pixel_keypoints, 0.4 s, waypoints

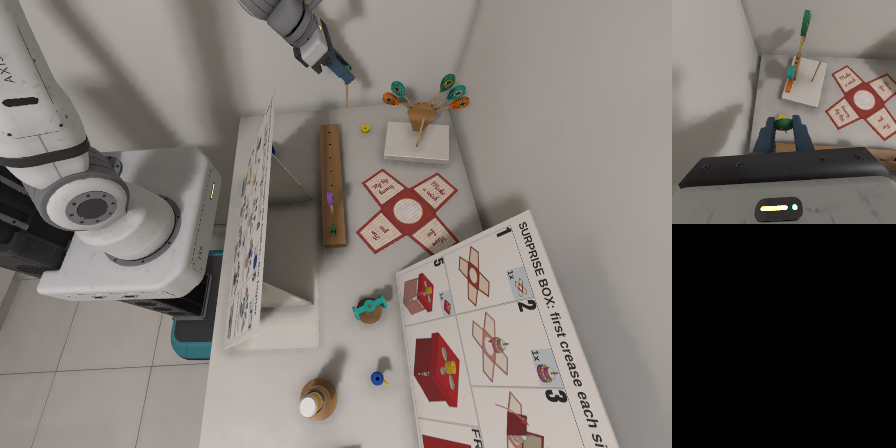R 22 -328 652, 65 26 71, 17 86 -48, 24. Camera 636, -7 -43 -90

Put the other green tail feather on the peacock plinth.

R508164372536220407549228408
